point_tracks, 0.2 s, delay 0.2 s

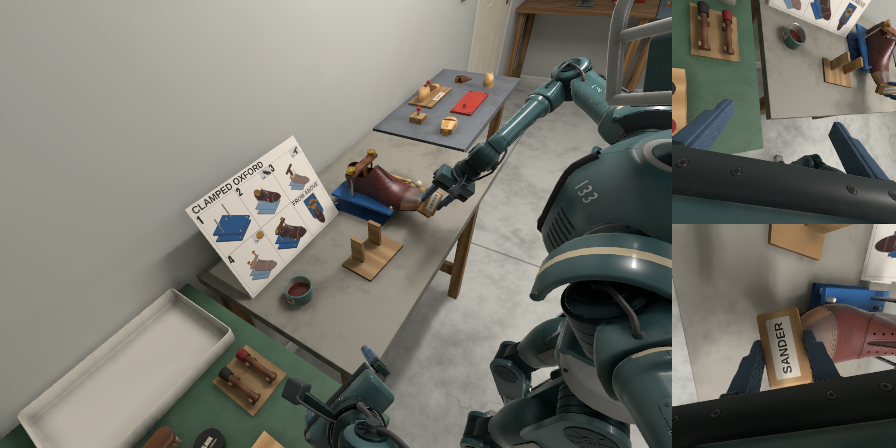R 289 -67 1067, -42 50 76, -86 -50 -15, 43. L 8 248 560, -11 4 99, 71 -70 11, 110. Base. Camera 1634, -9 -74 -66
0: (458.7, 176.9, 0.975)
1: (439.8, 206.0, 1.071)
2: (422.7, 195.4, 1.062)
10: (352.3, 419.3, 0.440)
11: (368.9, 350.2, 0.567)
12: (310.5, 411.8, 0.553)
base: (0.000, 0.000, 0.000)

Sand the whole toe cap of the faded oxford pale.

0: (454.1, 174.7, 0.975)
1: (434.5, 203.1, 1.071)
2: (420.0, 194.1, 1.063)
10: (352.0, 418.7, 0.441)
11: (368.7, 349.8, 0.567)
12: (310.4, 411.4, 0.553)
